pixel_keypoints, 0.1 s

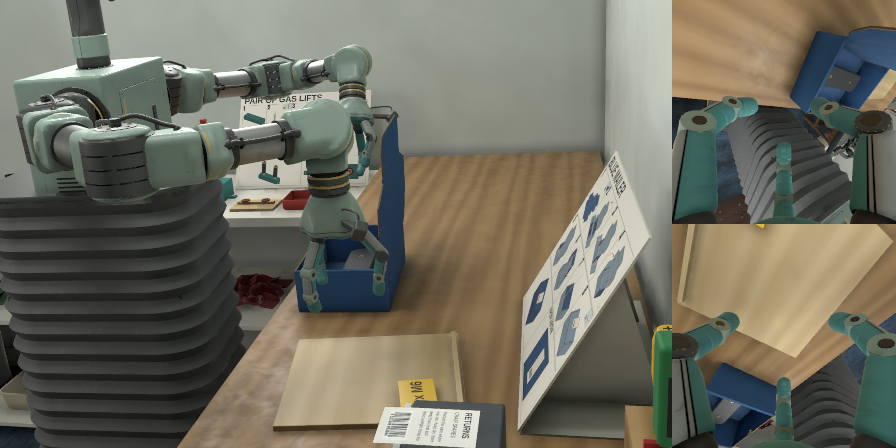R 4 96 1183, 8 95 31, -99 6 10, 101, tips 0 -58 147, 51 29 147, -51 29 146. L 38 -128 1740, 1 98 -21, 62 -17 -77, 62, tips 0 39 147, 34 -19 147, -33 -19 147. Base. Camera 583, -9 -95 -30

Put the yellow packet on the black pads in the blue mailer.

R525498447577614448489622447t500499500i501500500m500501500 L516333500529404499504417502t500500500i500500500m500500500 B500500500
